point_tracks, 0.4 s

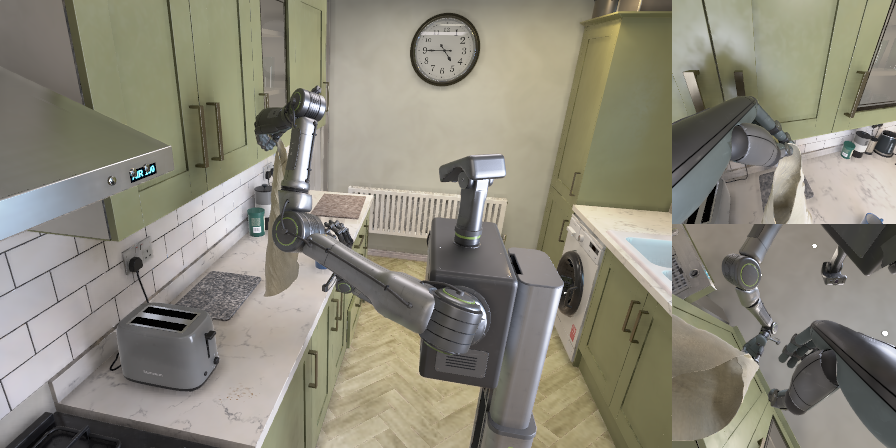R -52 25 1441, -63 -77 -11, 49 -29 -82, 48, tips 18 22 148, 25 89 149, 4 88 149, -15 89 144, -33 91 130. L -188 -264 1280, -7 44 90, 93 34 -10, 0, tips 20 -57 147, 27 -66 151, 3 -57 148, -15 -57 145, -33 -60 130. Camera 1828, 2 -93 -37
0: (341.5, 256.5, 1.453)
1: (315.6, 232.9, 1.469)
2: (324.7, 227.6, 1.413)
3: (0.018, 0.022, 0.148)
4: (0.025, 0.089, 0.149)
5: (0.004, 0.088, 0.149)
6: (-0.015, 0.089, 0.144)
7: (-0.033, 0.091, 0.130)
10: (271.7, 111.6, 1.172)
11: (277.4, 139.0, 1.279)
12: (271.5, 136.9, 1.281)
13: (0.020, -0.057, 0.147)
14: (0.027, -0.066, 0.151)
15: (0.003, -0.057, 0.148)
16: (-0.015, -0.057, 0.145)
17: (-0.033, -0.060, 0.130)

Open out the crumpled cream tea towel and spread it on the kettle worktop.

0: (341.5, 256.5, 1.454)
1: (315.6, 232.8, 1.469)
2: (324.7, 227.5, 1.413)
6: (-0.015, 0.090, 0.144)
7: (-0.033, 0.092, 0.130)
10: (271.8, 111.5, 1.173)
11: (277.5, 138.9, 1.279)
12: (271.6, 136.9, 1.281)
13: (0.026, -0.101, 0.119)
14: (0.022, -0.032, 0.135)
15: (0.006, -0.046, 0.142)
16: (-0.015, -0.058, 0.145)
